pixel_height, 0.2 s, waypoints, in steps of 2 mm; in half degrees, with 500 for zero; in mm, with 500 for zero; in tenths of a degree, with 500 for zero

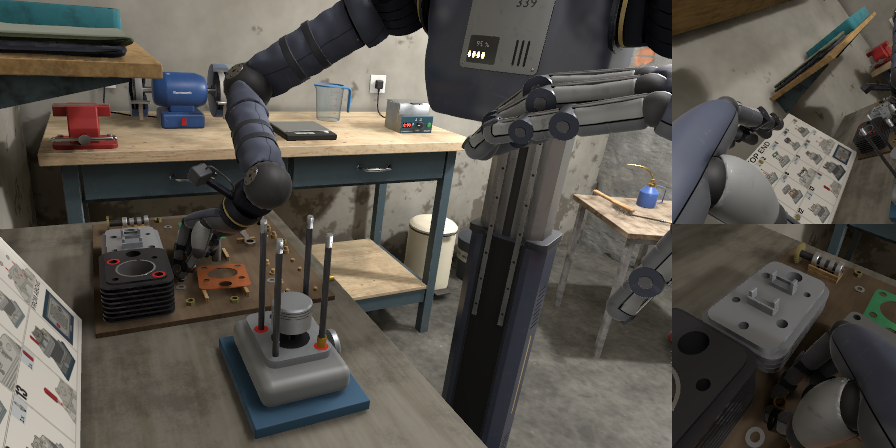R -232 402 766, -37 88 -28, -60 0 80, 0, tips 15 34 124, 16 54 125, 7 44 67, -10 40 59, -21 39 54. L 139 96 278, -51 76 39, 61 65 -47, 96, tips 15 12 123, 21 -106 124, 4 -106 125, -13 -107 122, -28 -104 102. Base. Camera 1286, 3 36 93, 100 -7 0

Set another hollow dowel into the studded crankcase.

R179262449500499500499t501510497i502491496m500500499r500501499l500501499 B500500500
